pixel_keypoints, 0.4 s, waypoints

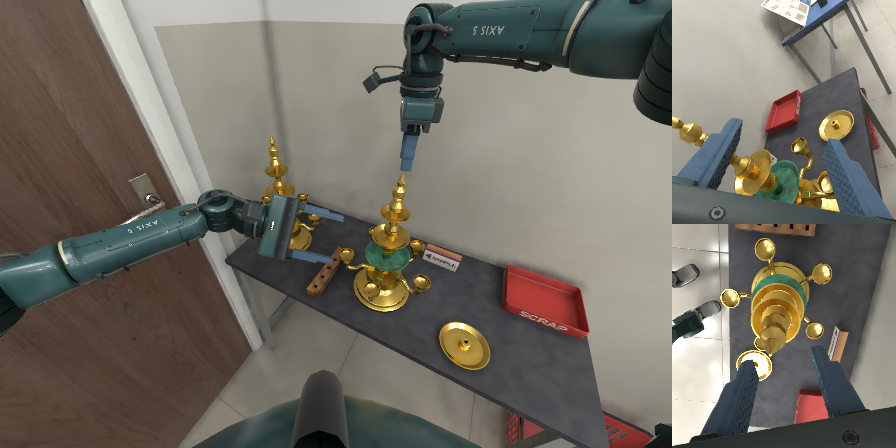R 143 -134 517, 1 76 64, 18 -64 75, 46. L -8 27 471, 97 24 8, -25 97 6, 70. Base. Camera 662, 0 -76 -65

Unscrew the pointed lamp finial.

R572372583562465576562440569 L431497501 B500500500
